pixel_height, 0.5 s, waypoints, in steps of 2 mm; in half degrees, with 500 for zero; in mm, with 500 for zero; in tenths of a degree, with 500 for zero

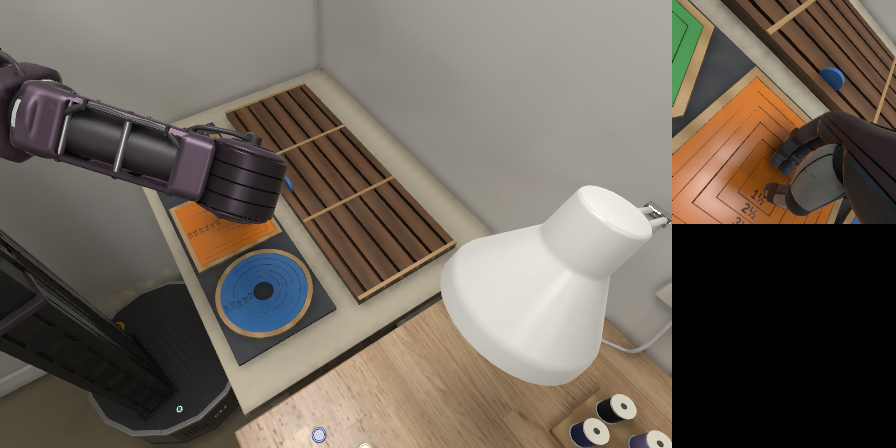R -237 674 509, -31 93 -21, 79 37 49, 15, tips 12 26 104, 20 53 105, 5 53 105, -8 33 55, -18 33 50. Base. Camera 1567, -1 82 58, 100 1 0

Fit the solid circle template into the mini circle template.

R284167469525501463501t500500500i500499500m500499500r500500500l500500499
